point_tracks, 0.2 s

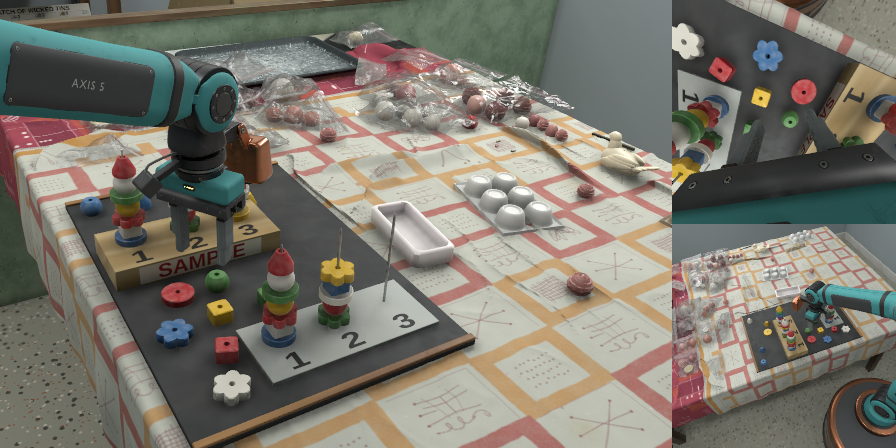R -185 34 948, -6 86 51, -91 -26 33, 58. Camera 636, 7 -85 -52
0: (198.5, 170.1, 0.886)
1: (226.1, 255.0, 0.935)
2: (179.1, 239.6, 0.961)

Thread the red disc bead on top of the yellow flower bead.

0: (171.8, 189.4, 0.906)
1: (197.9, 272.7, 0.952)
2: (155.9, 254.3, 0.984)
